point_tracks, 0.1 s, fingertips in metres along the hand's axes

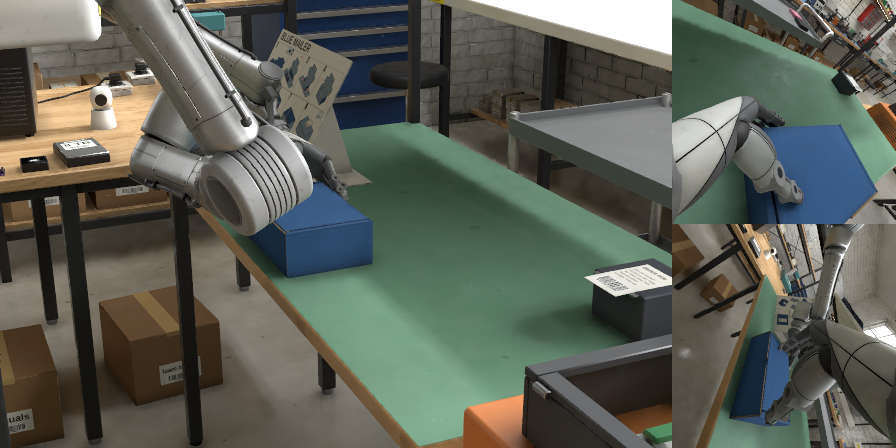R -162 -61 1723, 49 68 54, -17 -53 83, 96, tips 10 -5 134, 24 107 136, 7 109 135, -11 108 131. L -47 -58 1948, 4 74 -67, -93 -22 -30, 104, tips 9 8 133, 24 -111 135, 6 -113 135, -12 -113 132. Base. Camera 1477, -2 -94 -35
0: (193.7, 131.8, 1.658)
1: (238.9, 204.0, 1.675)
2: (232.0, 168.0, 1.772)
3 thumb: (0.010, -0.005, 0.134)
4 index: (0.024, 0.107, 0.136)
5 middle: (0.007, 0.109, 0.135)
6 ring: (-0.011, 0.108, 0.131)
10: (307.6, 146.0, 2.029)
11: (277.5, 183.7, 1.930)
12: (340.5, 198.9, 1.967)
13 thumb: (0.009, 0.008, 0.133)
14 index: (0.024, -0.111, 0.135)
15 middle: (0.006, -0.113, 0.135)
16 ring: (-0.012, -0.113, 0.132)
base: (0.000, 0.000, 0.000)

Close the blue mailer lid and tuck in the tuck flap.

0: (202.8, 127.8, 1.632)
1: (240.9, 204.3, 1.659)
2: (240.5, 161.0, 1.748)
3 thumb: (0.009, -0.003, 0.134)
4 index: (0.024, 0.105, 0.136)
5 middle: (0.007, 0.107, 0.135)
6 ring: (-0.011, 0.106, 0.131)
10: (307.2, 146.1, 2.028)
11: (277.8, 185.2, 1.931)
12: (340.6, 198.6, 1.967)
13 thumb: (0.010, 0.007, 0.133)
14 index: (0.024, -0.113, 0.135)
